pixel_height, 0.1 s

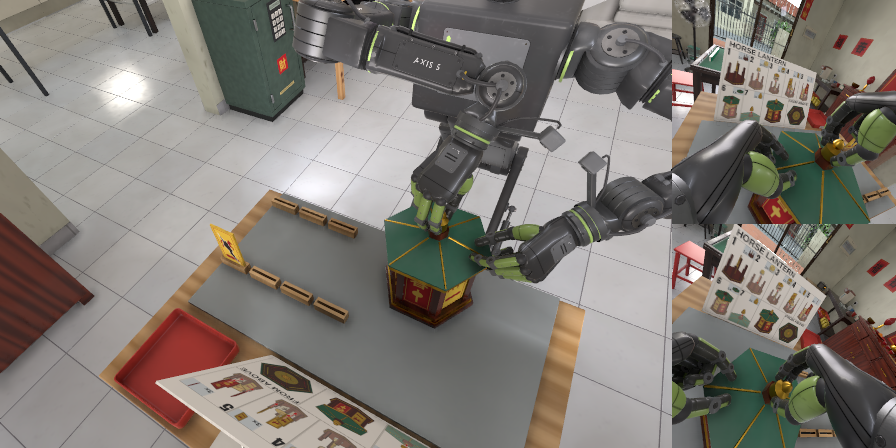R 137 506 421, -3 100 -2, -75 -3 -66, 20, tips 15 27 124, 24 63 125, 6 63 125, -10 41 65, -21 40 58. L 203 545 384, -75 52 41, 48 -1 88, 8, tips 16 -31 124, 15 -63 125, 6 -44 74, -10 -40 66, -21 -39 60. Base. Camera 732, -6 76 64, 100 8 0

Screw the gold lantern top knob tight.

R439219226500500500484t504537484i497485495m499484492r500500497l500500498 L479249186500500500501t499501500i499500500m500500500r500500500l500500499 B500500500
